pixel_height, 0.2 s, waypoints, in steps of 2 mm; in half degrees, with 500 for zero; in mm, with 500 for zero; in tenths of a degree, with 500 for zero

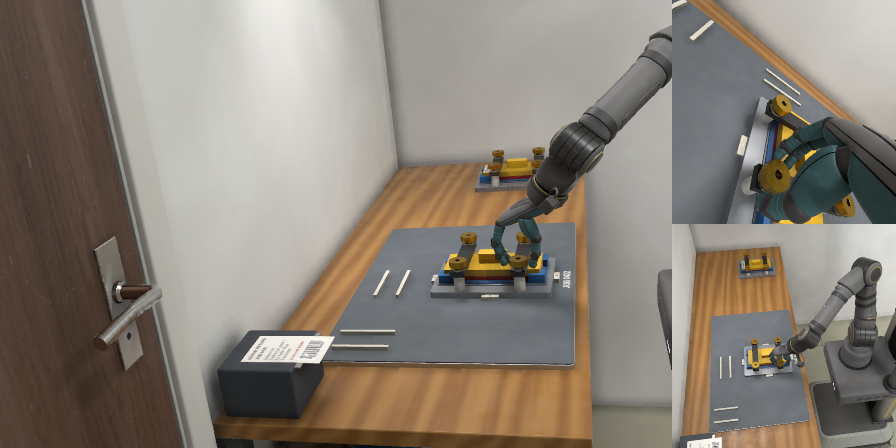R 232 505 1223, 2 100 0, -75 1 66, 35, tips 12 15 104, 21 62 105, 6 63 105. Base. Camera 1338, -4 31 95, 99 14 0

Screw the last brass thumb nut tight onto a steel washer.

R517258417500429501499t500500500m500500500 B500500500
